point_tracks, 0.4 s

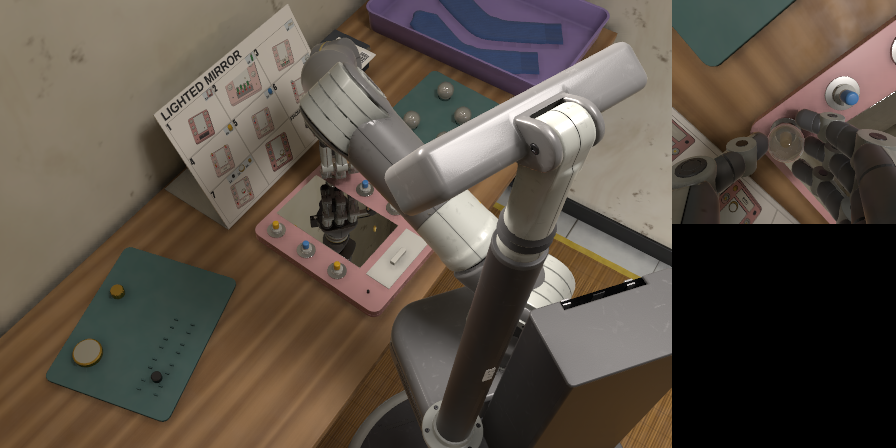R 0 -143 1581, 0 58 82, 20 80 -56, 35, tips 0 -28 176, 30 20 177, 0 30 178, -30 21 177. Base. Camera 1270, 0 -58 -81
0: (334.9, 120.6, 1.483)
1: (332.4, 149.1, 1.597)
2: (337.4, 167.6, 1.566)
3: (0.000, -0.028, 0.176)
4: (0.030, 0.020, 0.177)
5: (0.000, 0.030, 0.178)
6: (-0.030, 0.021, 0.177)
base: (0.000, 0.000, 0.000)

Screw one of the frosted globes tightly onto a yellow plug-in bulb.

0: (335.2, 121.0, 1.484)
1: (335.6, 151.7, 1.594)
2: (334.8, 165.5, 1.571)
3: (0.000, -0.020, 0.174)
5: (0.000, 0.019, 0.175)
6: (-0.030, 0.020, 0.177)
